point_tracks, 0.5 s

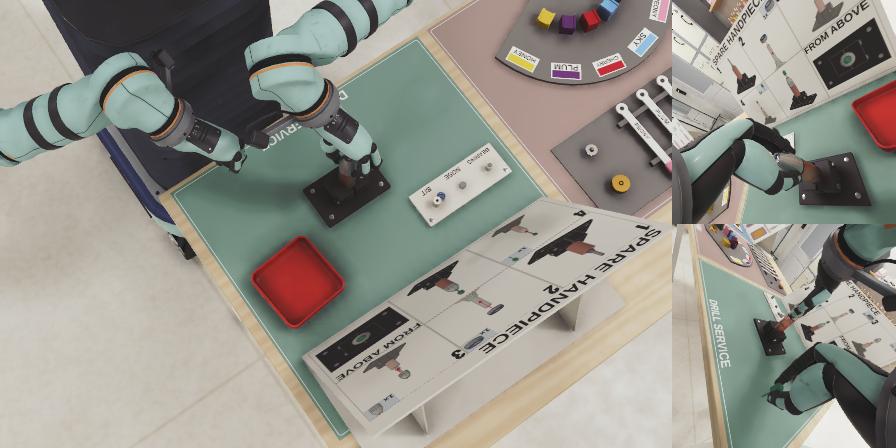R -150 -85 1237, 4 31 95, 93 33 -15, 2, tips 12 28 104, 13 48 105, 6 38 53. L 17 -82 1208, -1 30 95, -91 -40 12, 17, tips 12 -24 104, 21 -53 105, 5 -54 106. Base. Camera 1234, 1 -30 -95
0: (211.8, 125.4, 1.123)
1: (219.3, 159.0, 1.238)
2: (234.0, 164.2, 1.235)
3: (0.012, 0.028, 0.104)
4: (0.013, 0.048, 0.105)
5: (0.006, 0.038, 0.053)
10: (349.2, 126.7, 1.093)
11: (334.7, 157.3, 1.210)
12: (359.9, 168.0, 1.206)
13: (0.012, -0.024, 0.104)
14: (0.021, -0.053, 0.105)
15: (0.005, -0.054, 0.106)
base: (0.000, 0.000, 0.000)

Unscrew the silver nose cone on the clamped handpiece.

0: (211.8, 125.5, 1.123)
1: (220.1, 159.3, 1.238)
2: (233.3, 163.9, 1.235)
3: (0.013, 0.036, 0.102)
4: (0.014, 0.040, 0.102)
10: (349.0, 127.0, 1.093)
11: (332.9, 156.4, 1.210)
12: (362.3, 168.9, 1.205)
13: (0.012, -0.020, 0.104)
14: (0.021, -0.057, 0.105)
15: (0.005, -0.057, 0.106)
